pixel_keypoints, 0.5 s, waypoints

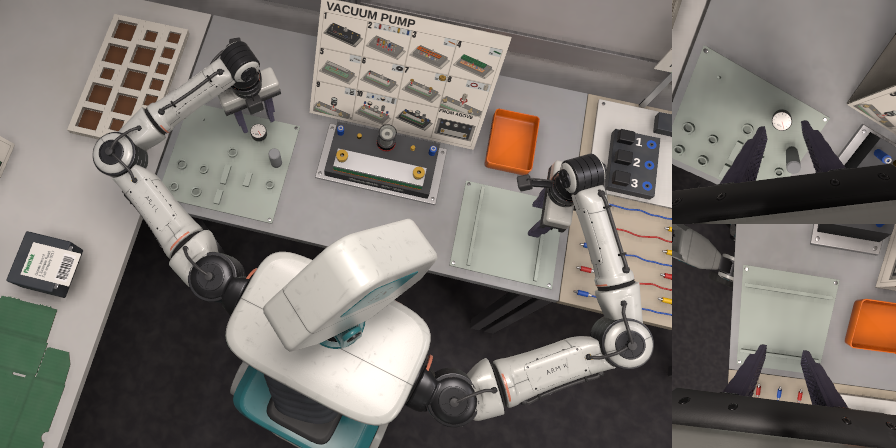R 437 -12 1346, 0 30 95, 24 -93 29, 56. L -187 -243 1467, 1 29 96, 91 -40 11, 56. Base. Camera 2267, -1 -29 -96

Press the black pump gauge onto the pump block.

R717464500696515500701466500 L414316518435343517406362517 B500500500
